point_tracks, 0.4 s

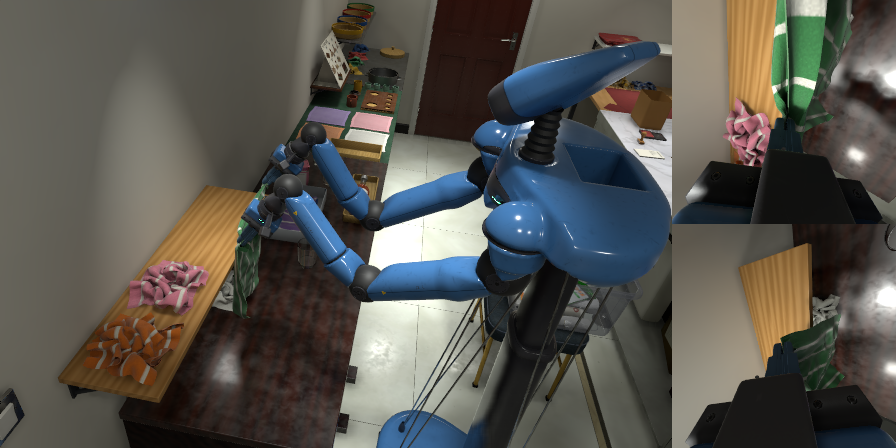R -213 -136 1587, -67 55 51, 73 60 32, 2. L -258 42 1421, -61 59 53, 78 58 24, 3. Base. Camera 1247, 7 -82 -57
0: (290.5, 156.0, 1.526)
1: (263.9, 177.3, 1.583)
2: (269.4, 181.8, 1.591)
10: (265.7, 212.1, 1.358)
11: (246.0, 240.4, 1.423)
12: (239.3, 235.7, 1.418)
base: (0.000, 0.000, 0.000)

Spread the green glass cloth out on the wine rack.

0: (290.5, 157.5, 1.527)
1: (263.9, 178.7, 1.585)
2: (270.1, 183.7, 1.593)
10: (265.4, 215.8, 1.363)
11: (246.1, 243.8, 1.429)
12: (240.2, 239.8, 1.425)
